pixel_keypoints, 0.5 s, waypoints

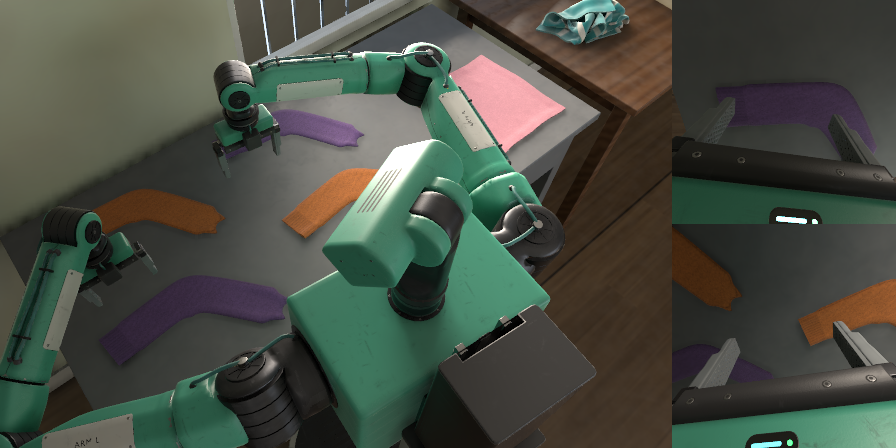R -182 -138 1185, 2 56 83, 86 -44 28, 110. L -426 120 1104, 10 54 84, 83 -51 23, 110. Base. Camera 1842, -2 -56 -83

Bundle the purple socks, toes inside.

R407344500388422500442386500 L263516500315542503254588494 B500500500
